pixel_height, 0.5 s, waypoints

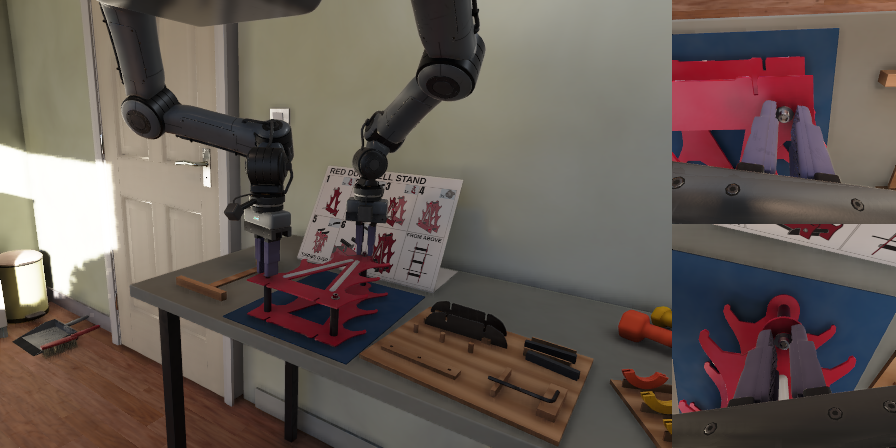R 82 301 996, 0 100 0, 98 0 -19, 16. L -129 298 830, 0 100 0, -70 0 71, 16. Base. Camera 400, 1 24 97, 100 -4 0

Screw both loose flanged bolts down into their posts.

R364248099500475500500 L266268100500475500500
